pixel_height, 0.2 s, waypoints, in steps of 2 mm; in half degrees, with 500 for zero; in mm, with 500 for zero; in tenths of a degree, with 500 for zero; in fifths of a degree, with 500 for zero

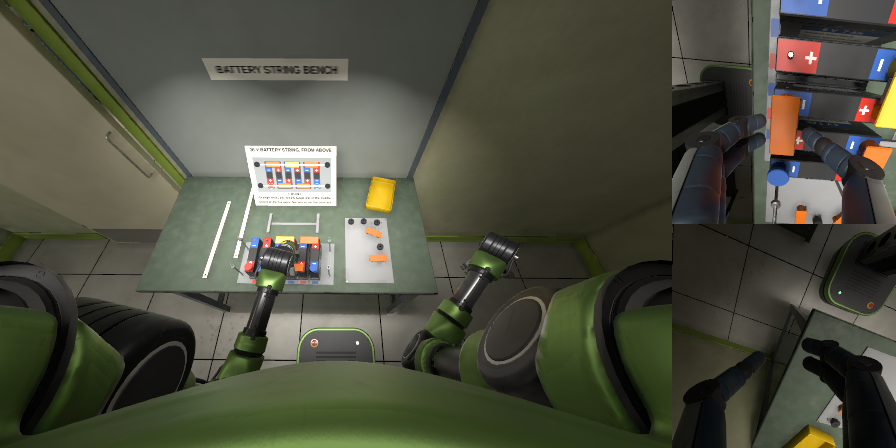R 501 783 274, 0 100 0, -90 0 -43, 40, tips 0 -29 146, 12 27 147, -12 28 147. L -168 840 295, 0 100 -2, 2 2 100, 39, tips 0 28 145, 12 -27 147, -12 -27 147. Base. Head 0 60. Camera 1834, 0 87 50, 100 0 0

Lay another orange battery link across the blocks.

R473265525500500500499t500501500i500500500m500500500 L297260511500503500501t500500500i500499500m500499500 B500500500 E500500
